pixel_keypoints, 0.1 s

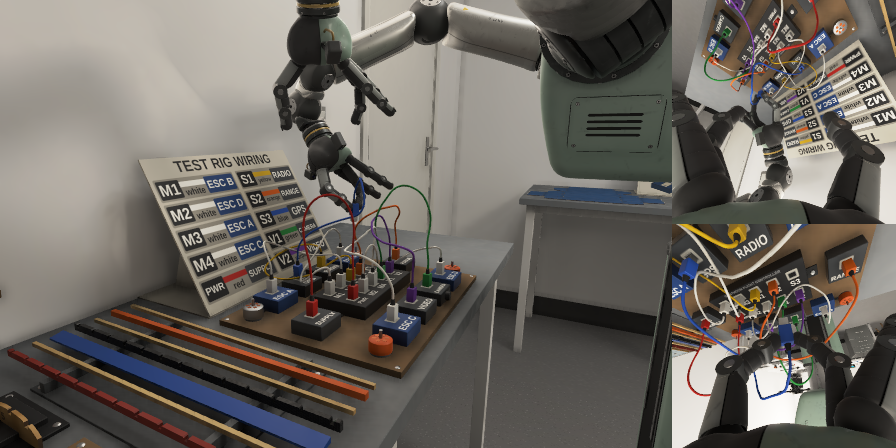R 30 -42 872, 42 88 -21, 75 -21 63, 10, tips 0 -11 144, 23 104 128, 0 16 147, -23 102 130. L -22 -167 679, 1 82 57, -98 11 -13, 92, tips 0 56 145, 23 -103 129, 0 -54 147, -23 -103 128. Base. Camera 317, 0 -98 -21

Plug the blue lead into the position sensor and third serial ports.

R493393488517470502523467497t500514494i500500500m500478490r500499501 L481216498448344498520335497t500500500i500499498m500500500r500500500
